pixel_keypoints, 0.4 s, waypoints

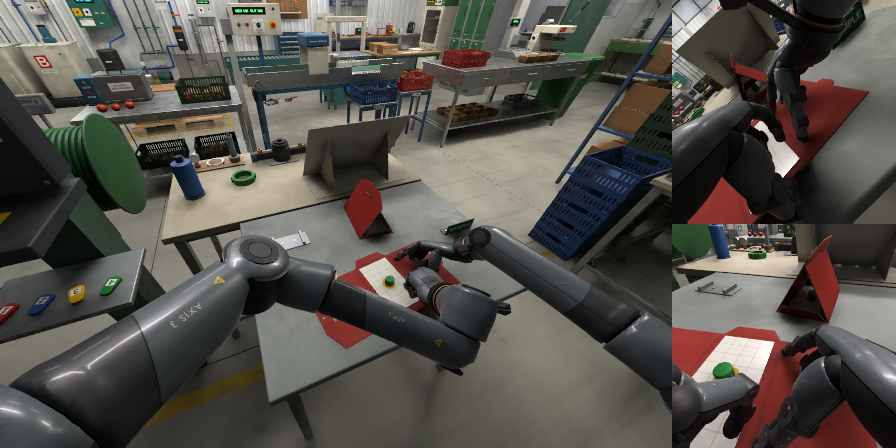R 217 134 702, -53 78 33, -39 -57 72, 72, tips 17 -15 121, 29 103 124, 6 44 74, -13 41 66. L 214 186 620, -1 65 76, 18 75 -64, 29, tips 18 -15 108, 27 -78 109, 6 -43 74, -13 -40 66. Base. Camera 1395, 0 -75 -66

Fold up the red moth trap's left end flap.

R600528518582590523566562507t491508501i499486503m500500500r500500500 L601588509590637503581606510t499501501i500499500m500500500r500500500 B500500500
